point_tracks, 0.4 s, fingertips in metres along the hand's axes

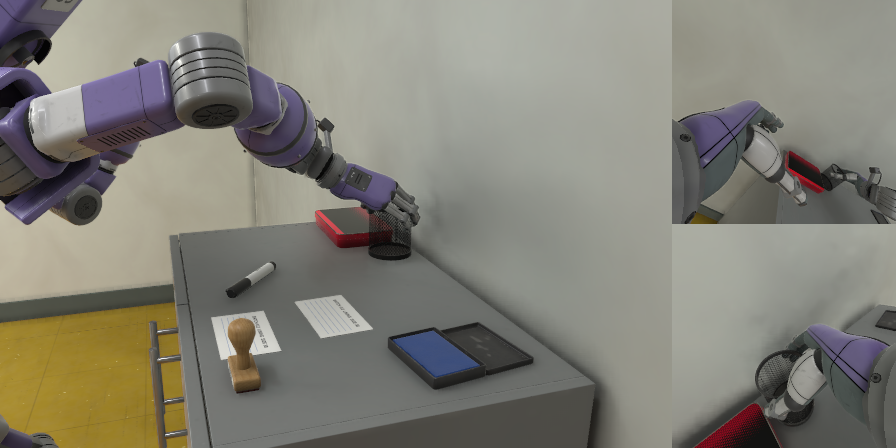R 104 -22 1082, 41 52 75, 82 15 -55, 77, tips 15 -1 124, 21 90 125, 4 93 125, -13 89 121. L -269 -249 1322, 66 51 -55, -72 23 -65, 96, tips 15 12 123, 21 -106 124, 4 -106 125, -13 -107 122. Camera 1262, 0 -96 -28
0: (367.1, 173.1, 0.993)
1: (368.6, 207.3, 1.109)
2: (414.1, 214.8, 1.055)
3 thumb: (0.015, -0.001, 0.124)
4 index: (0.021, 0.090, 0.125)
5 middle: (0.004, 0.093, 0.125)
6 ring: (-0.013, 0.089, 0.121)
10: (188.9, 92.9, 1.388)
11: (193.9, 116.3, 1.284)
12: (237.7, 110.6, 1.360)
13 thumb: (0.015, 0.012, 0.123)
14 index: (0.021, -0.106, 0.124)
15 middle: (0.004, -0.106, 0.125)
16 ring: (-0.013, -0.107, 0.122)

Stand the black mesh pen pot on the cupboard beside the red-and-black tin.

0: (367.0, 173.0, 0.993)
1: (364.9, 206.7, 1.114)
2: (418.1, 215.3, 1.051)
3 thumb: (0.015, -0.008, 0.124)
4 index: (0.021, 0.099, 0.125)
5 middle: (0.004, 0.102, 0.125)
6 ring: (-0.013, 0.100, 0.121)
